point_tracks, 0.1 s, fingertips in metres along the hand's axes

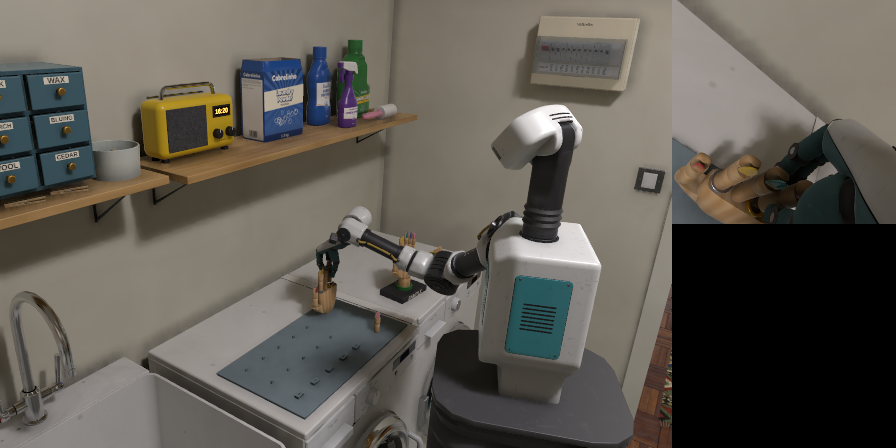R -24 157 1760, 3 93 36, -82 -18 54, 9, tips 14 33 124, 23 55 125, 6 59 125, -10 43 56, -22 42 51. Base. Camera 1761, 3 -94 -35
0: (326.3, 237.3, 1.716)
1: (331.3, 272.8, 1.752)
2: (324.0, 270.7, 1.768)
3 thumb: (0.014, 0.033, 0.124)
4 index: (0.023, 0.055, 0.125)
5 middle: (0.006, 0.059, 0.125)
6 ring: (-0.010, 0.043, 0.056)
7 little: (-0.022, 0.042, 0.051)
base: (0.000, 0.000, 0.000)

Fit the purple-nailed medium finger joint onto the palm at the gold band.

0: (326.0, 238.7, 1.720)
1: (329.8, 274.0, 1.756)
2: (324.9, 272.5, 1.767)
3 thumb: (0.015, 0.046, 0.121)
4 index: (0.022, 0.050, 0.123)
5 middle: (0.006, 0.052, 0.123)
